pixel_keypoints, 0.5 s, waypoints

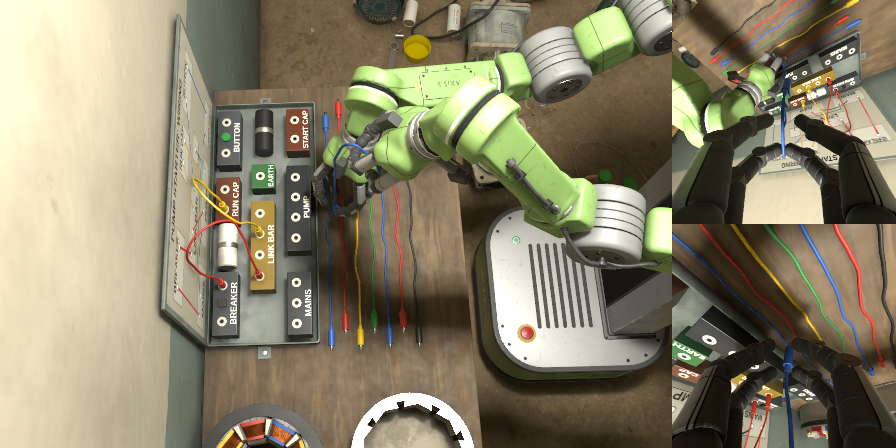R 5 -45 1287, -21 61 76, 83 53 -19, 16, tips 18 -16 147, 18 16 147, -18 16 147, -18 -16 147. L 47 -97 1002, -42 6 90, -48 83 -28, 22, tips 18 19 147, 18 -19 147, -18 -8 144, -18 8 144. Base. Camera 1274, -2 -33 -94

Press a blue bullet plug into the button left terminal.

R513392500491453501511468500t500500500i500500500m500501500r500500500 L577374500t500500500i500500500m500509496r500491496 B501500500
